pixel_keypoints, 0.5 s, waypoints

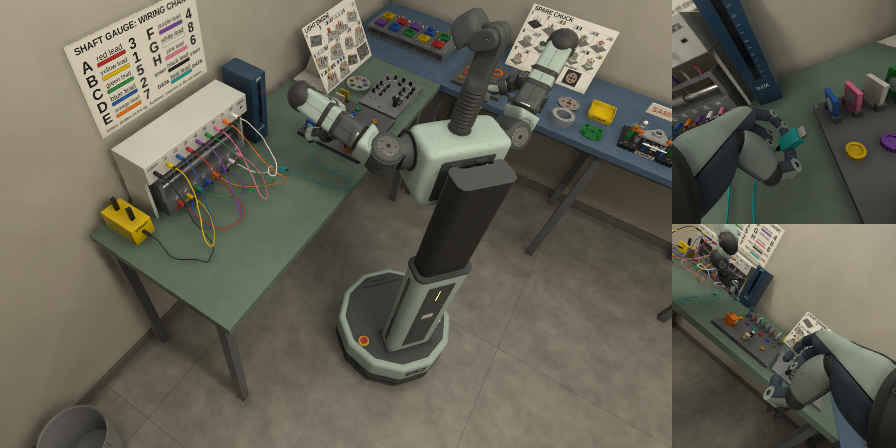R 510 -459 1691, -49 60 63, -80 -60 -5, 14, tips 14 21 90, 14 58 91, 6 37 62, -8 34 55. L -79 -332 1738, 4 20 98, 96 25 -9, 6, tips 14 -25 90, 20 -49 91, 6 -38 53, -8 -36 47. Base. Camera 2106, 8 -61 -79

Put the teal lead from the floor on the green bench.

R654281500t500500500i500501501m500500500r500500500 L476353511476376509473375507t503489495i497510495m500500500r500500500 B500500500
